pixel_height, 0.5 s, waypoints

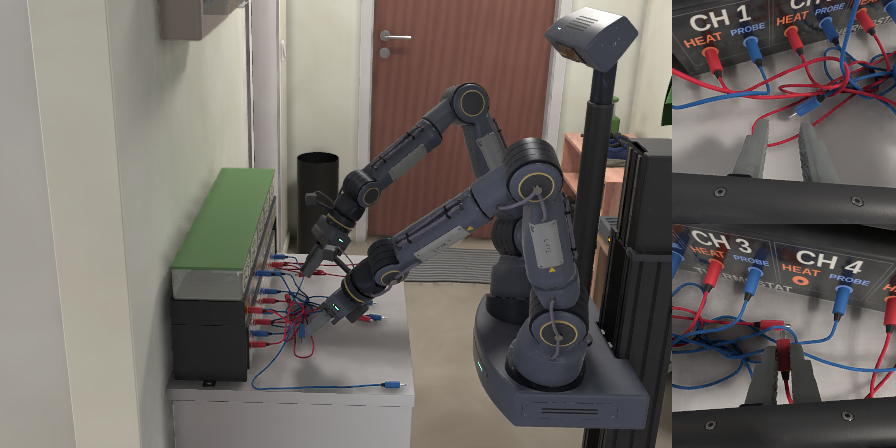R -54 792 1787, -54 82 -17, -29 1 96, 11. L -29 794 1525, -60 74 30, 44 0 90, 26. Base. Camera 858, 1 36 93, 100 -1 0

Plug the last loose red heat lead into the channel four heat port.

R286278045501538501489 L315324063 B500500500
